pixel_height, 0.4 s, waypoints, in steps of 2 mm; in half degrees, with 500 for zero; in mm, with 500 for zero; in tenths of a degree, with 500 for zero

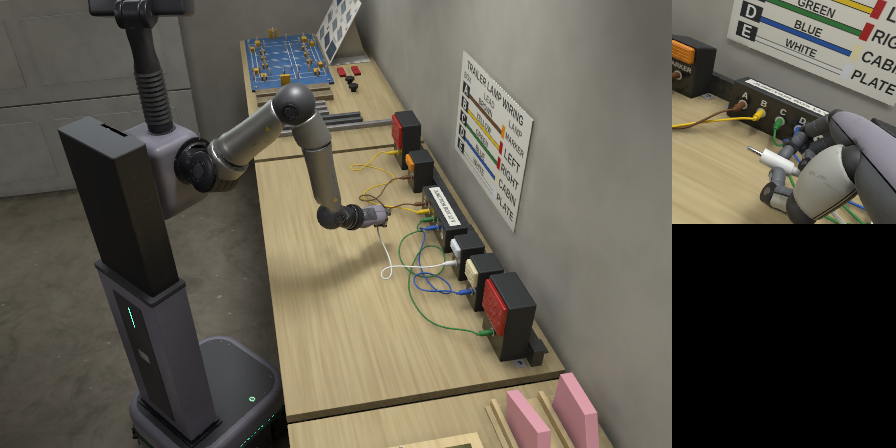R 77 947 1319, 17 81 56, 95 -28 11, 1, tips 14 28 89, 16 47 91, 5 38 53, -9 36 48. Base. Camera 1845, -2 59 81, 100 4 0

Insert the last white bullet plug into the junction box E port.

R392223451500566503499t504519488i504482487m500500500r500501499 B500500500
